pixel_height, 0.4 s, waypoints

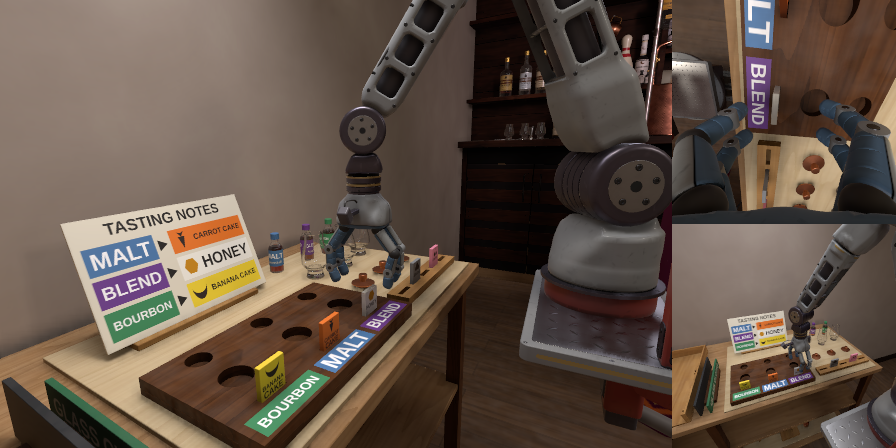R 44 234 647, -1 100 0, -91 0 42, 80, tips 18 -48 146, 18 48 147, -18 48 147, -18 -47 147. Base. Camera 336, -1 21 98, 100 3 0

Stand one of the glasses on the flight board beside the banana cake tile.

R345245134501447500499t500500500i500500499m500500500r500500500
